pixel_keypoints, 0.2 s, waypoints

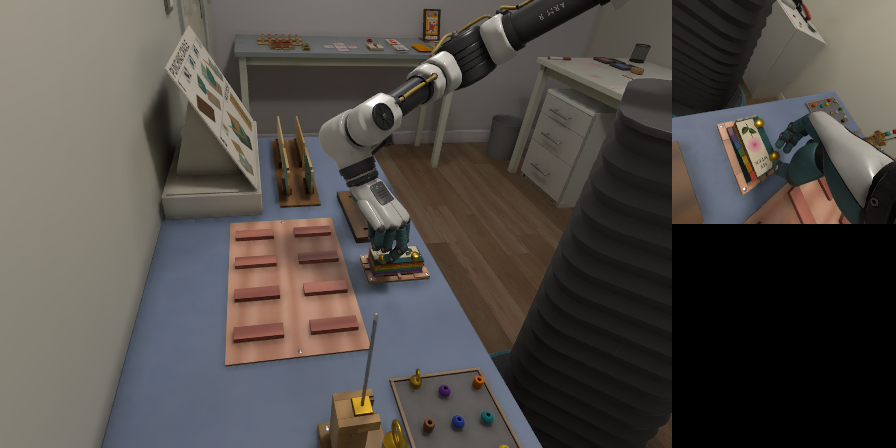R 90 47 789, -6 82 56, 72 42 -54, 17, tips 15 31 124, 24 63 126, 6 63 125, -10 41 66, -21 39 60. Base. Camera 1310, 5 -82 -57

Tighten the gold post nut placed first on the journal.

R555455499538533492554540508t500501501i500500500m500500500r500500500l500500500 B500500500
